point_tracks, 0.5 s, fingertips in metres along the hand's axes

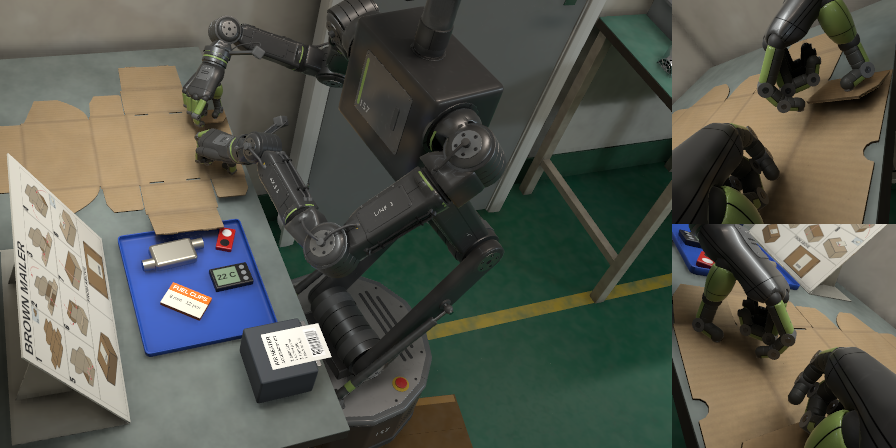R -304 -238 1893, -7 85 52, -40 45 -80, 26, tips 17 18 106, 16 75 108, 6 44 74, -10 40 66, -22 39 60. L -281 -146 1839, -28 44 85, 78 62 -6, 26, tips 16 -19 106, 16 -76 108, 6 -43 74, -10 -40 66, -21 -39 60. Base. Camera 2112, 19 -65 -73
0: (206.3, 74.9, 1.831)
1: (212.0, 119.5, 1.912)
2: (201.8, 126.3, 1.875)
3 thumb: (0.017, 0.018, 0.106)
4 index: (0.016, 0.075, 0.108)
5 middle: (0.006, 0.044, 0.074)
6 ring: (-0.010, 0.040, 0.066)
7 little: (-0.022, 0.039, 0.060)
10: (221.6, 131.8, 1.736)
11: (221.0, 165.9, 1.837)
12: (205.6, 153.8, 1.840)
13 thumb: (0.016, -0.019, 0.106)
14 index: (0.016, -0.076, 0.108)
15 middle: (0.006, -0.043, 0.074)
16 ring: (-0.010, -0.040, 0.066)
17 little: (-0.021, -0.039, 0.060)
base: (0.000, 0.000, 0.000)

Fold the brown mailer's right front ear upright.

0: (204.9, 80.5, 1.837)
1: (212.5, 125.0, 1.916)
2: (202.1, 131.8, 1.880)
3 thumb: (0.016, 0.019, 0.106)
6 ring: (-0.010, 0.041, 0.066)
7 little: (-0.021, 0.039, 0.060)
10: (222.2, 131.9, 1.736)
11: (221.3, 166.4, 1.836)
12: (205.7, 154.0, 1.839)
13 thumb: (0.016, -0.018, 0.106)
15 middle: (0.006, -0.043, 0.075)
17 little: (-0.021, -0.039, 0.059)
